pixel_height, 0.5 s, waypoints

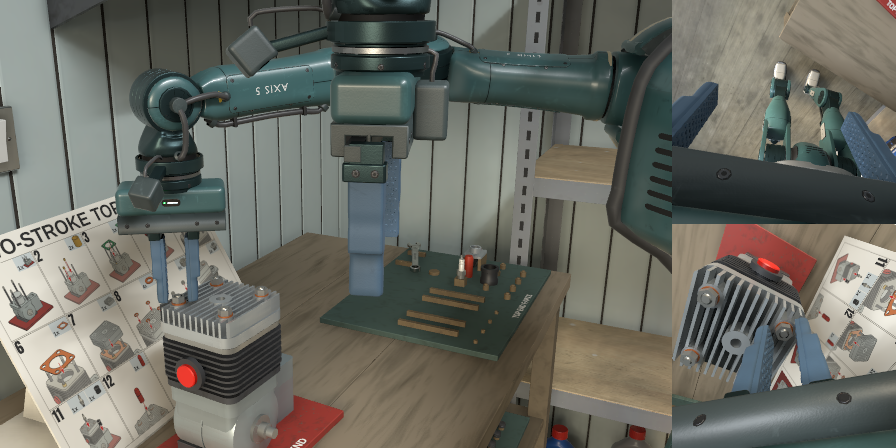R -176 297 725, -1 100 1, -98 -1 -18, 21. L 28 157 465, 0 100 0, 17 0 99, 110. Base. Camera 516, 0 29 96, 100 0 0

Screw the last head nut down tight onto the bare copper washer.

R177288220500379500479 L376244359 B500500500
